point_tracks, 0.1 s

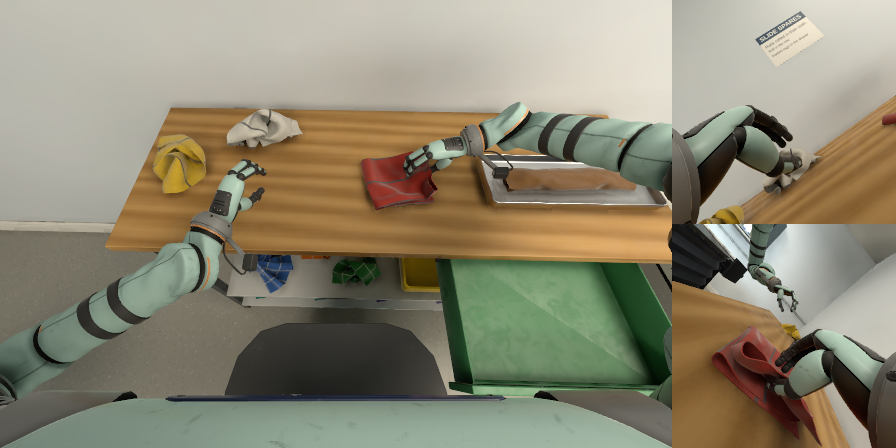R 181 -116 602, -47 45 76, -88 -15 -46, 19, tips 13 23 104, 18 55 105, 4 55 105. L -149 -82 511, 34 -36 87, -7 91 41, 23, tips 12 -21 104, 18 -57 106, 4 -57 106. Base. Head 0 55. Camera 1355, 0 -47 -88
0: (456.9, 136.0, 0.511)
1: (419.9, 174.6, 0.611)
2: (407.4, 170.6, 0.593)
3: (0.013, 0.023, 0.104)
4: (0.018, 0.055, 0.105)
5: (0.004, 0.055, 0.105)
10: (212.7, 198.2, 0.407)
11: (259.3, 191.7, 0.520)
12: (258.1, 170.0, 0.502)
13: (0.012, -0.021, 0.104)
14: (0.018, -0.057, 0.106)
15: (0.004, -0.057, 0.106)
base: (0.000, 0.000, 0.000)
head: (-0.002, 0.959)

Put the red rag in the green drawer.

0: (456.5, 133.8, 0.505)
1: (423.9, 173.9, 0.609)
2: (408.3, 170.1, 0.591)
3: (0.013, 0.020, 0.104)
4: (0.018, 0.059, 0.105)
5: (0.004, 0.058, 0.105)
10: (212.6, 198.3, 0.407)
11: (259.2, 191.7, 0.520)
12: (258.0, 170.1, 0.502)
13: (0.013, -0.021, 0.104)
15: (0.004, -0.058, 0.106)
